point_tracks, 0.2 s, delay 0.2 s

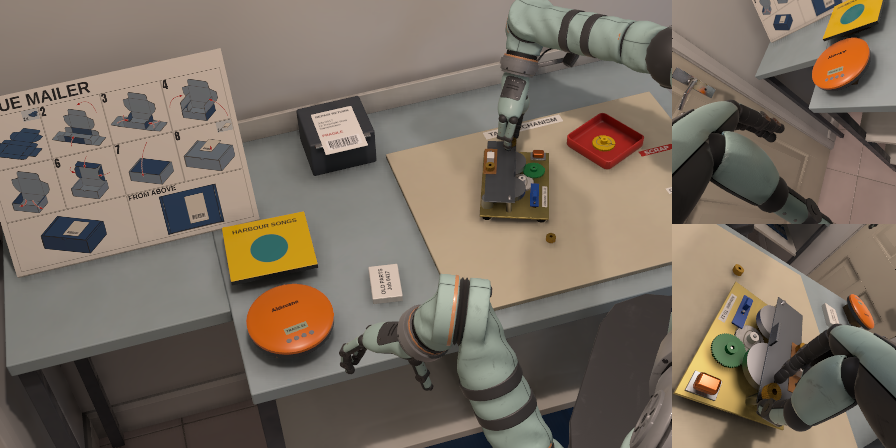R 305 -147 1728, 8 70 71, -46 66 -60, 11, tips 13 23 104, 13 56 105, 5 37 58. L 67 187 1251, 8 70 71, 91 23 -33, 81, tips 13 10 103, 18 -89 104, 3 -89 105. Base. Camera 1222, -8 -70 -71
0: (514.1, 83.1, 1.642)
1: (513.9, 132.9, 1.737)
2: (507.5, 143.7, 1.718)
3: (0.013, 0.023, 0.104)
4: (0.013, 0.056, 0.105)
5: (0.005, 0.037, 0.058)
10: (383.8, 311.1, 1.166)
11: (426.1, 382.9, 1.235)
12: (351.5, 360.5, 1.268)
13: (0.013, 0.010, 0.103)
14: (0.018, -0.089, 0.104)
15: (0.003, -0.089, 0.105)
base: (0.000, 0.000, 0.000)

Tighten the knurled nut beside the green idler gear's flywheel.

0: (513.9, 83.1, 1.642)
1: (513.6, 133.7, 1.735)
2: (508.6, 142.4, 1.721)
3: (0.013, 0.028, 0.104)
4: (0.013, 0.052, 0.105)
5: (0.005, 0.037, 0.062)
10: (384.1, 311.1, 1.166)
11: (426.3, 382.9, 1.235)
12: (351.7, 360.4, 1.268)
